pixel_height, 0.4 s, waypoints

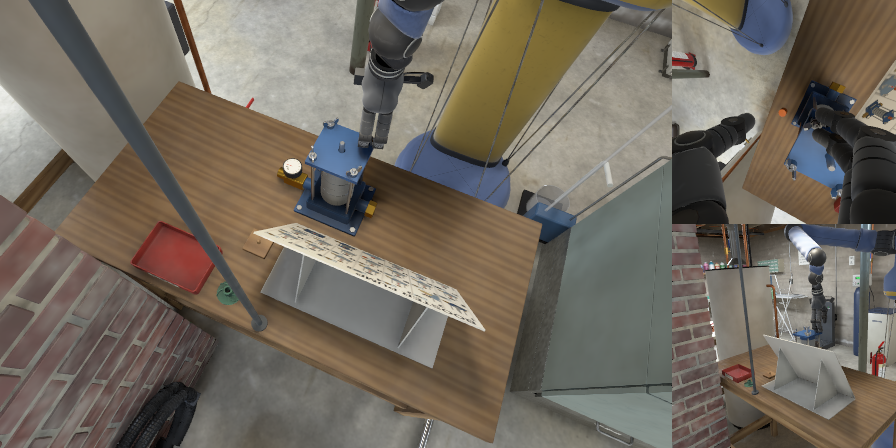R 114 640 542, 3 97 24, -9 24 -97, 78, tips 0 -50 176, 15 51 178, -15 51 178. Base. Camera 900, 5 91 42, 100 -6 0

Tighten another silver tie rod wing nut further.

R373115253504509499484t500500500i500496500m500481499 B500500500
